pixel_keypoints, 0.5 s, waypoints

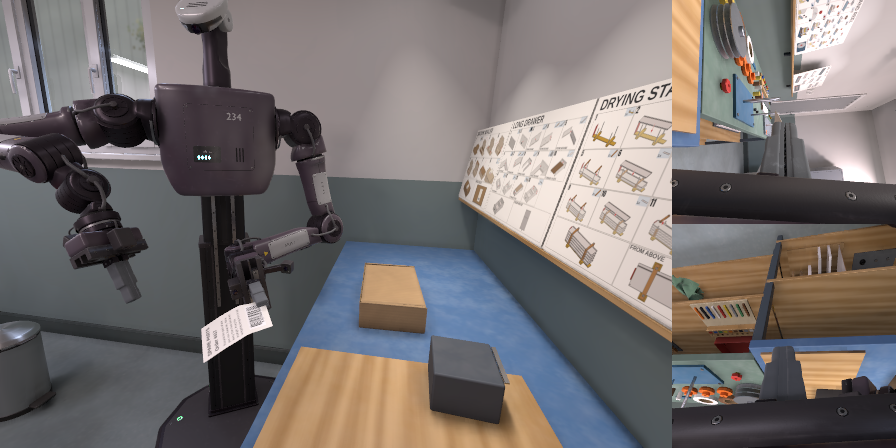R -367 127 563, 45 89 -4, 26 -8 96, 0. L -128 138 545, 41 20 -89, -14 -95 -28, 0. Base. Camera 437, 3 -97 -22

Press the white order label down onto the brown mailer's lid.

R269514500 L414580500425607498427626501 B500500562
